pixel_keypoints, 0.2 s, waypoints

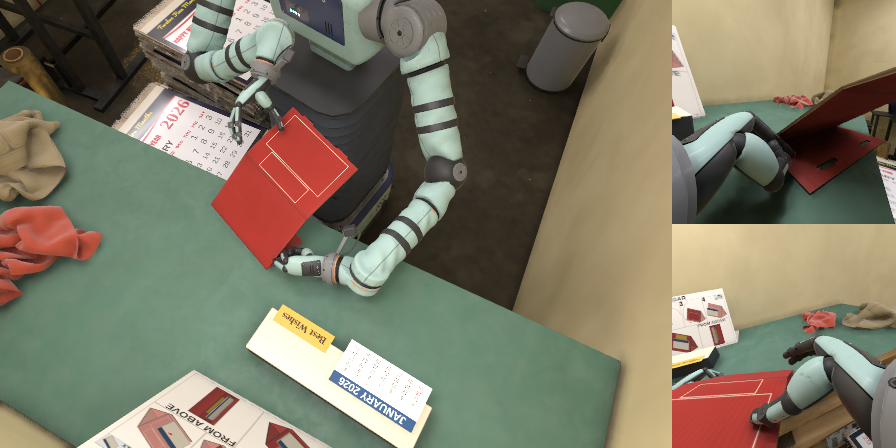R -162 -195 943, 29 94 19, -92 33 -22, 79, tips 15 -6 104, 18 86 105, 3 86 106. L -117 56 964, -56 -32 76, 83 -28 49, 0, tips 17 -37 68, 15 -41 105, 5 -37 63. Base. Camera 904, 2 -44 -90

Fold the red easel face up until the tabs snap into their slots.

R407286529444359506403377528t496504501i500500500 L473571509451537510443540511t500500500i501506497m500501499 B500500500
